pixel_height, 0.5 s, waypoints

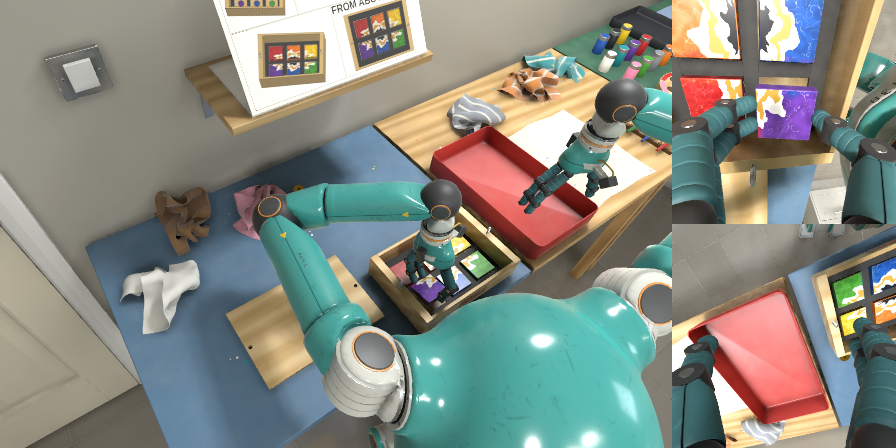R 480 666 617, 0 100 0, -97 0 -26, 126, tips 0 -75 146, 12 74 147, -12 74 147. L 225 809 489, 10 99 -14, 56 -17 -81, 51, tips 0 35 145, 12 -33 147, -12 -33 147. Base. Camera 862, 3 78 63, 100 -3 0

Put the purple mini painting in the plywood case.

L428289041500500500486t500490498i500508499m500508499 B500500500
